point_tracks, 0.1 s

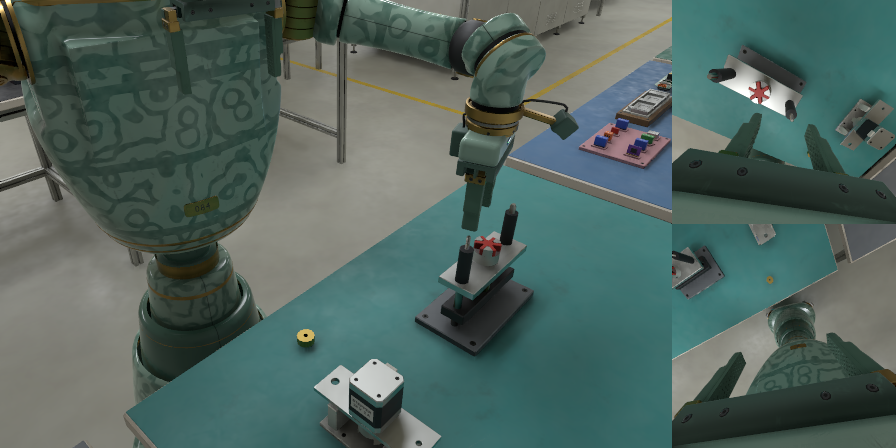R -131 -187 674, 0 83 55, -84 30 -45, 110. L 194 -20 740, 0 84 55, -46 49 -74, 59. Base. Camera 608, 0 -83 -55
0: (218.7, -32.5, 0.608)
1: (276.3, 64.3, 0.703)
2: (179.3, 82.3, 0.644)
10: (490.1, 126.0, 0.674)
11: (468.6, 222.1, 0.710)
12: (483.8, 195.0, 0.769)
base: (0.000, 0.000, 0.000)

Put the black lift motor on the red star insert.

0: (218.4, -32.4, 0.607)
1: (276.1, 64.3, 0.703)
2: (179.1, 82.4, 0.644)
10: (472.6, 139.4, 0.636)
11: (460.0, 242.8, 0.668)
12: (459.9, 208.0, 0.736)
